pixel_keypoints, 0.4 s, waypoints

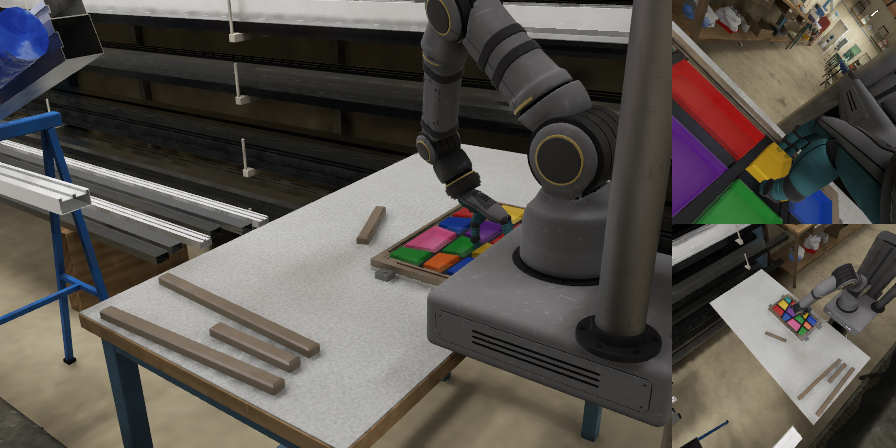R 282 46 1240, 5 92 39, 76 22 -62, 39, tips 13 12 105, 18 64 106, 4 65 105. Base. Camera 575, -4 -92 -39

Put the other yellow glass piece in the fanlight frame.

R655438497638525498669536496t500498500i500502500m500502500 B500500500
